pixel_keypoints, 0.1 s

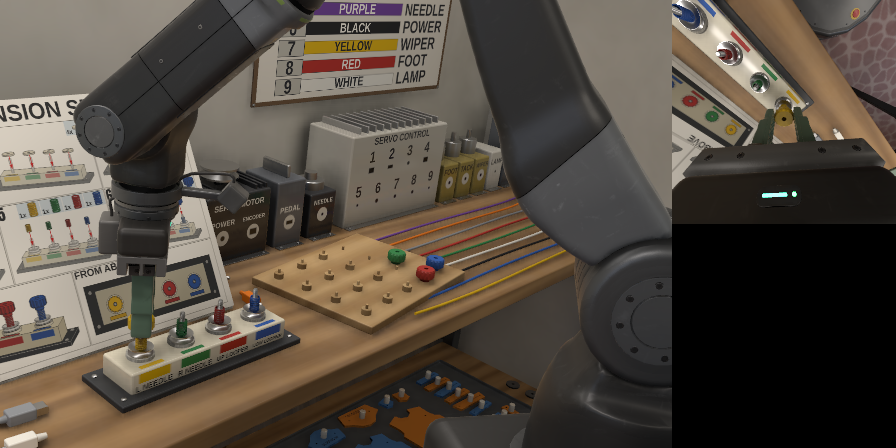R -205 99 860, -11 93 34, 15 36 -92, 27. Base. Camera 492, 11 -93 -34

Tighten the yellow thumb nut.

R310481499310629492303650507 B500500500
